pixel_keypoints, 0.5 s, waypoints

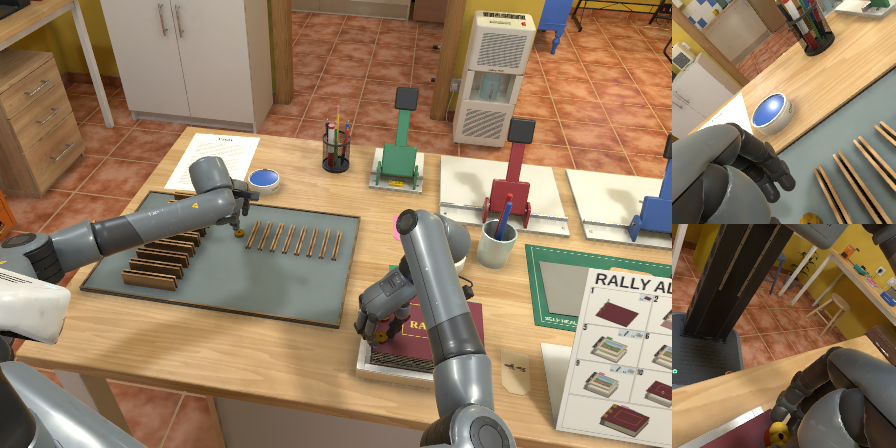R 85 206 951, -3 76 65, -93 21 -30, 18, tips 17 28 124, 25 64 125, 6 62 126, -13 40 66. L -234 -16 1231, -5 75 66, -10 66 -75, 37, tips 17 -20 124, 26 -73 125, 6 -73 125, -13 -40 67. Base. Camera 870, 3 -76 -65

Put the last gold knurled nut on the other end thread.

R550599500550666491538662508t502515496i499492498m500494496r500500495 L399443515400514512406489516t500500500i500500500m500499500r500500500 B500500500
